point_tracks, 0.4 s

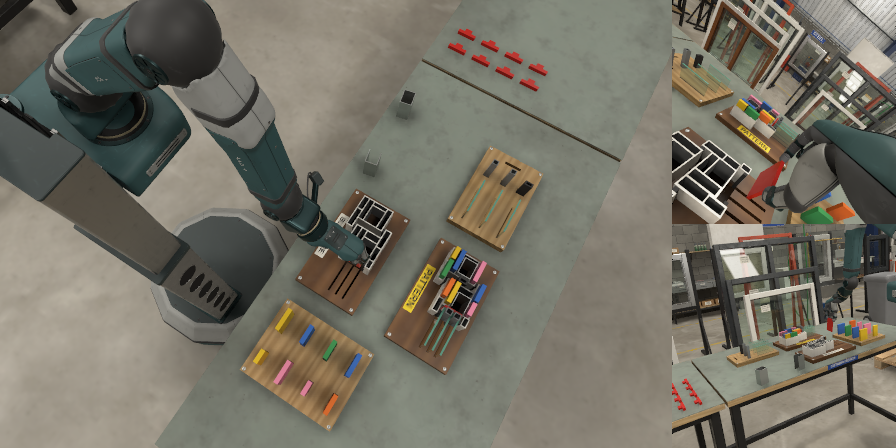R 29 64 965, 11 32 94, 84 48 -26, 24, tips 15 19 124, 15 73 125, 7 44 63. Base. Camera 1960, 2 -33 -94
0: (343.2, 236.4, 0.852)
1: (339.9, 247.6, 0.971)
2: (357.2, 257.9, 0.959)
3: (0.015, 0.019, 0.124)
4: (0.015, 0.073, 0.125)
5: (0.007, 0.044, 0.063)
base: (0.000, 0.000, 0.000)

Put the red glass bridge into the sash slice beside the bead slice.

0: (350.1, 229.7, 0.865)
1: (348.8, 241.8, 0.983)
2: (360.3, 248.4, 0.976)
3: (0.016, 0.033, 0.122)
4: (0.016, 0.060, 0.122)
